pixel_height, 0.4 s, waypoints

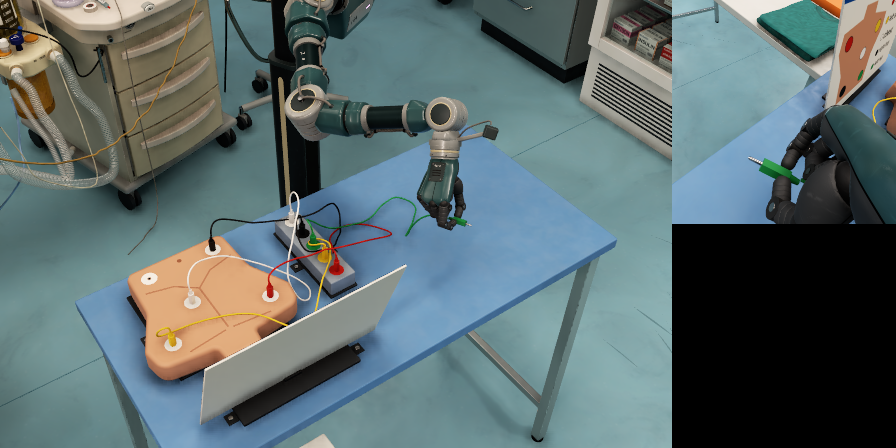R 235 1176 1227, 33 93 -15, -53 5 -85, 1, tips 18 35 106, 18 58 107, 7 46 62, -10 44 55, -23 43 51. Base. Camera 1340, -1 69 72, 100 1 0

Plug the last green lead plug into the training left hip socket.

R455223163500500500499t500509496i502490494m500500499r500500500l500500500 B478516401
